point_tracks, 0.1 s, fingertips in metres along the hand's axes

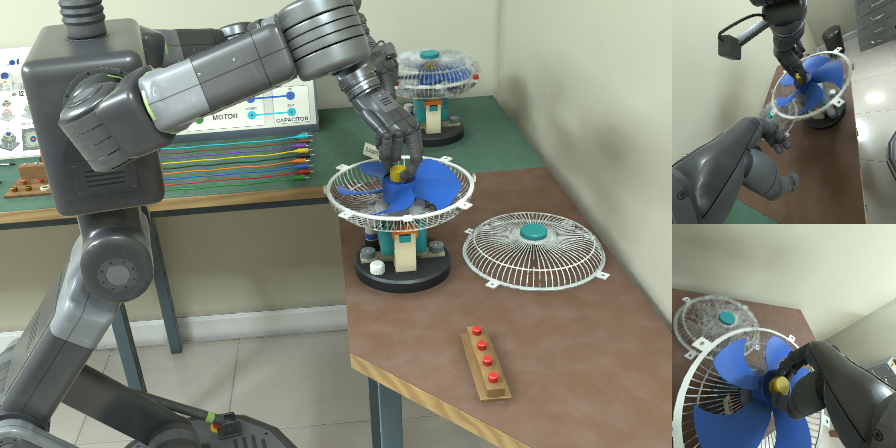R 107 -96 1206, 7 88 48, 72 29 -63, 21, tips 14 28 124, 24 64 126, 6 65 125, -10 42 56, -22 41 51. L 70 -230 1400, 7 88 47, -60 -34 73, 37, tips 15 -21 124, 24 -72 125, 6 -73 125, -10 -40 66, -21 -39 60. Camera 688, -7 -88 -47
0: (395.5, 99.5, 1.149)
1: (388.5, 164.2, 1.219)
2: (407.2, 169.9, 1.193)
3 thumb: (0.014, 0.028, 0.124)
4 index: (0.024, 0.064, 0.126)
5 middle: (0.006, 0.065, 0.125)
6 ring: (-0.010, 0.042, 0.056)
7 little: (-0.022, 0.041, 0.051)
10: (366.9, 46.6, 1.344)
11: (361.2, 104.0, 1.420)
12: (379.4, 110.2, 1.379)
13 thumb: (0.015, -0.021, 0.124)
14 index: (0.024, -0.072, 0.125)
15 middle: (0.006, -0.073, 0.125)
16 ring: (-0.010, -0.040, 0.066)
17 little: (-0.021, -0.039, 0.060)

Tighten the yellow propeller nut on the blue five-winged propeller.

0: (395.4, 99.2, 1.150)
1: (394.5, 164.2, 1.217)
2: (400.4, 169.8, 1.195)
3 thumb: (0.017, 0.046, 0.119)
4 index: (0.022, 0.053, 0.123)
5 middle: (0.006, 0.057, 0.122)
6 ring: (-0.011, 0.042, 0.056)
7 little: (-0.021, 0.041, 0.051)
10: (366.9, 46.7, 1.343)
11: (361.2, 104.1, 1.420)
12: (379.3, 110.3, 1.379)
13 thumb: (0.015, -0.020, 0.124)
14 index: (0.023, -0.071, 0.125)
